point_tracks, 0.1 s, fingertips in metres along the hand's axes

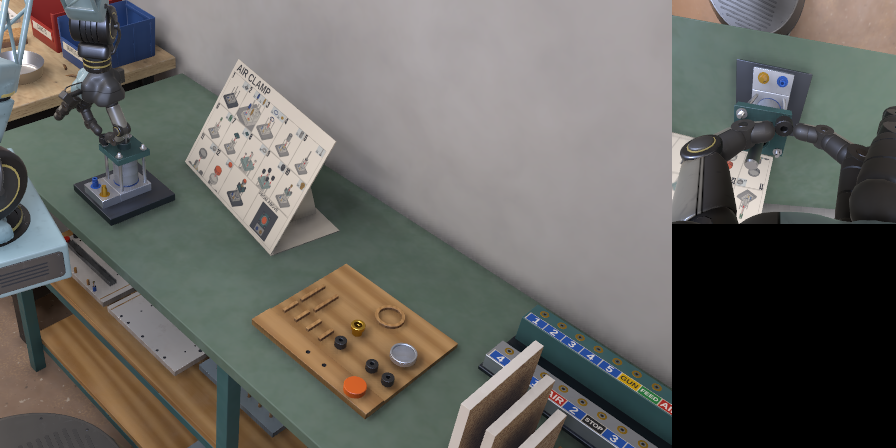R -532 -201 1846, -10 79 61, -77 -45 45, 22, tips 0 -23 158, 30 125 157, 0 22 160, -30 123 159. Camera 1187, 10 -78 -61
0: (98.8, 89.1, 1.773)
1: (108.9, 139.2, 1.836)
2: (97.3, 132.0, 1.855)
3 thumb: (0.000, -0.023, 0.158)
4 index: (0.030, 0.125, 0.157)
5 middle: (0.000, 0.022, 0.160)
6 ring: (-0.030, 0.123, 0.159)

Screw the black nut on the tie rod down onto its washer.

0: (98.9, 88.9, 1.773)
1: (107.8, 138.3, 1.838)
2: (98.7, 132.5, 1.854)
3 thumb: (0.000, -0.019, 0.158)
5 middle: (0.000, 0.017, 0.160)
6 ring: (-0.030, 0.125, 0.157)
